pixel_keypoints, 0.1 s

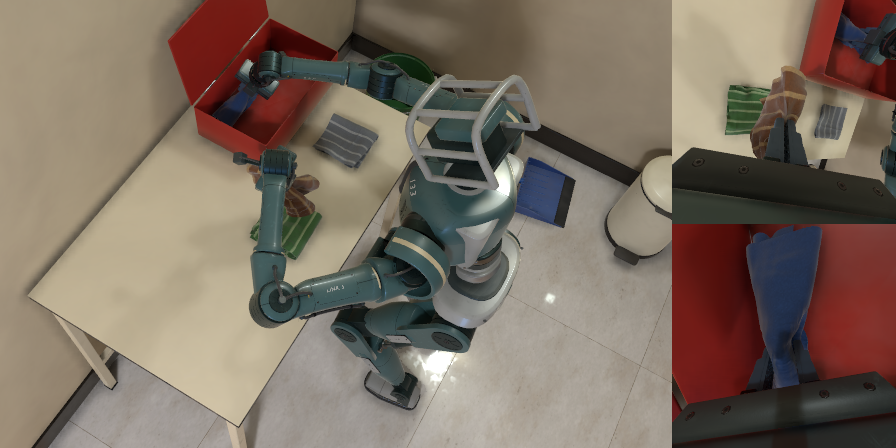R -253 -381 2134, -39 15 91, 80 55 25, 26. L -144 -111 1788, -8 8 99, 49 -86 11, 3. Base. Camera 1758, 7 -47 -88

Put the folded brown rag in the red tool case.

R423278500402291499419308500 L440419500441425500438434500 B500500500
